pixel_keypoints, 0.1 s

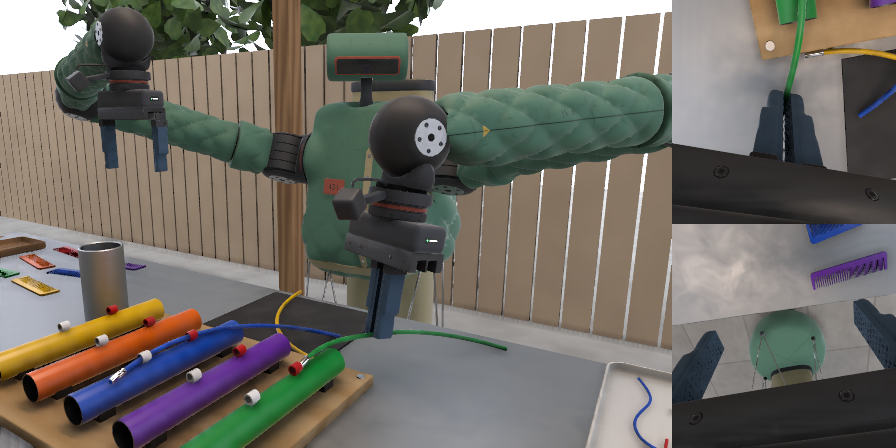R -345 -105 882, 0 98 20, -88 -10 46, 110. L 48 112 568, -15 98 10, -57 -17 81, 4. Camera 1127, 0 -98 -20

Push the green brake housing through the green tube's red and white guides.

R294301500327410500275406500 L563488513540641508552649515
